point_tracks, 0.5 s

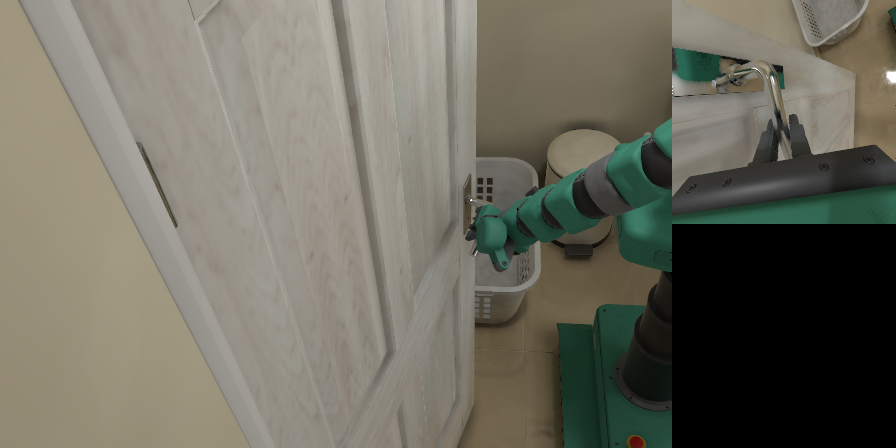R 284 29 1524, -33 19 92, 85 48 21, 16. Camera 2193, -13 -65 -75
0: (507.7, 226.6, 1.413)
1: (468.3, 233.1, 1.520)
2: (482.6, 241.6, 1.528)

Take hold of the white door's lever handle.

0: (453.9, 225.3, 1.475)
1: (421.9, 225.7, 1.585)
2: (430.2, 227.7, 1.591)
